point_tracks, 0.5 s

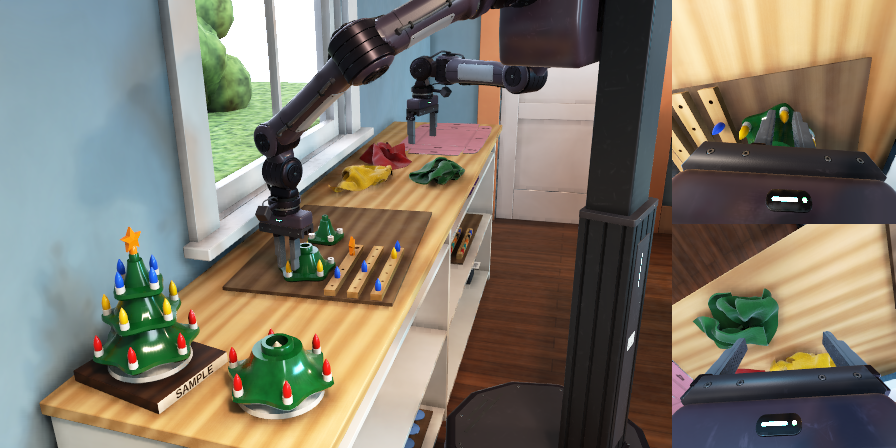R 270 -274 2009, 4 94 35, -64 30 -71, 110. L -104 85 1413, 3 94 35, -86 -15 48, 24. Base. Camera 626, -4 -94 -35
0: (421.7, 96.5, 1.967)
1: (432.7, 131.0, 2.055)
2: (409.9, 139.3, 1.963)
10: (284.1, 210.1, 1.371)
11: (279.2, 260.0, 1.423)
12: (295.8, 263.5, 1.402)
base: (0.000, 0.000, 0.000)

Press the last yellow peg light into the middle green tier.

0: (421.7, 96.5, 1.967)
1: (432.7, 131.0, 2.055)
2: (410.0, 139.3, 1.963)
10: (313.8, 185.3, 1.371)
11: (308.4, 235.7, 1.425)
12: (324.2, 239.6, 1.401)
base: (0.000, 0.000, 0.001)
